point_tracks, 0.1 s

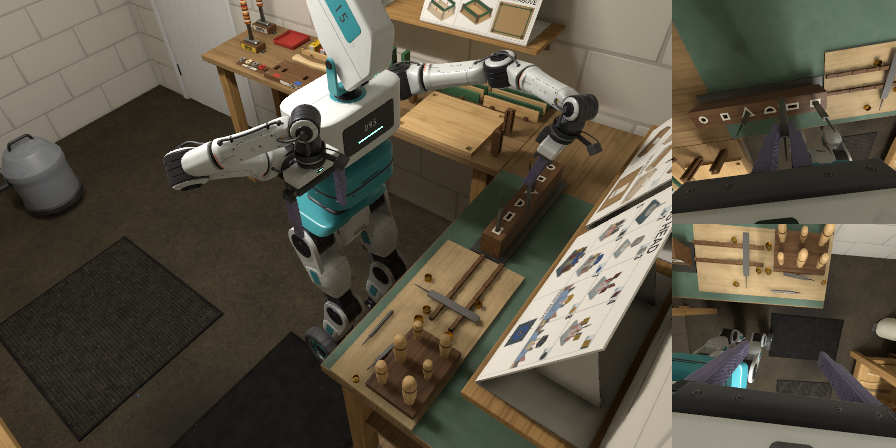R -35 -19 1209, 10 70 71, -70 55 -45, 128. L 534 -126 1403, -12 55 82, -66 58 -49, 17. Base. Camera 1182, -10 -70 -71
0: (313.3, 175.8, 1.124)
1: (341.9, 198.1, 1.242)
2: (296.8, 232.4, 1.176)
10: (551.1, 147.2, 1.304)
11: (527.3, 180.5, 1.394)
12: (533.5, 173.3, 1.412)
base: (0.000, 0.000, 0.000)

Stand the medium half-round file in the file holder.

0: (313.2, 175.9, 1.124)
1: (341.8, 198.2, 1.242)
2: (296.7, 232.4, 1.176)
10: (553.9, 145.3, 1.333)
11: (527.2, 172.7, 1.432)
12: (530.6, 168.8, 1.441)
